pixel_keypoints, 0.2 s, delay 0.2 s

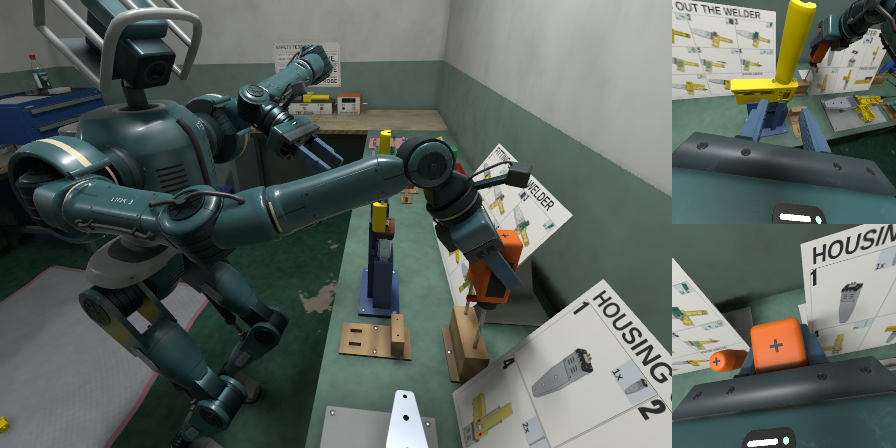R 247 65 495, 65 70 30, -14 50 -86, 42. L -11 -120 681, 78 62 -11, -47 45 -76, 44. Base. Camera 552, -3 -87 -50

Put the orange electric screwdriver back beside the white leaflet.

R622487511660558500670589521 L448358500 B500500500
